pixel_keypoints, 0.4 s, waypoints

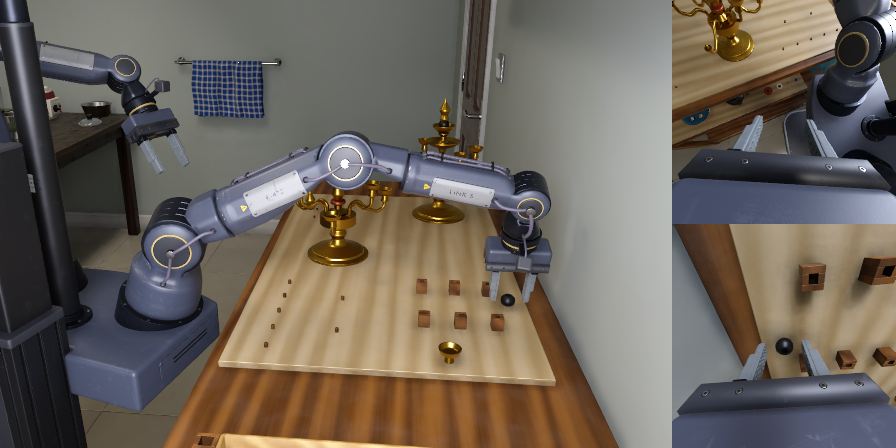R 331 133 1160, 3 81 59, -100 -3 9, 50. L -361 -132 1336, 47 88 0, -56 30 -77, 60. Base. Camera 581, 0 -93 -36

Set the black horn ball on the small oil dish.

R680534505689609504652606504 L310338500 B500500500
